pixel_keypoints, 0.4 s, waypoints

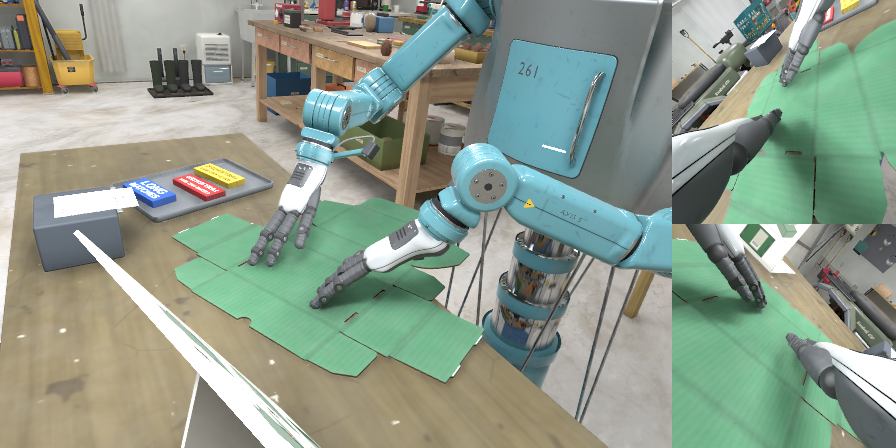R -50 32 809, 8 85 52, -61 46 -65, 32, tips 55 104 75, 27 144 96, 3 159 94. L 79 111 666, 6 85 52, 100 -9 3, 30, tips 56 -104 74, 27 -143 97, 5 -154 101. Base. Camera 404, 6 -89 -46

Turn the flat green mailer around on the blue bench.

R487429540501509533488525547i500500499m501490513 L560514520576614517552619520t500500500i500501500m503513512 B500500500
